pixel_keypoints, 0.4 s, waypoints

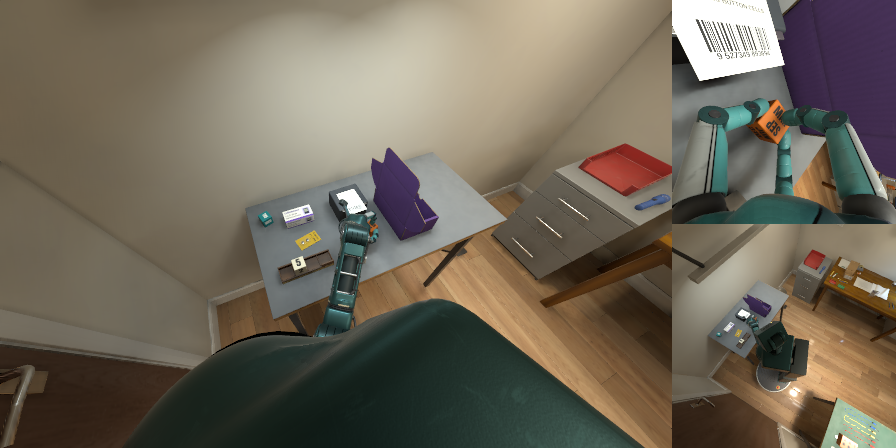R 130 -1 816, 60 -12 79, 80 11 -59, 27, tips 0 -29 152, 6 3 144, -25 15 152. Base. Head -44 54. Camera 1518, 0 -59 -81

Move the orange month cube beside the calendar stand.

R510495484527494476534496484t500517493i501500501m520489491 B500500500
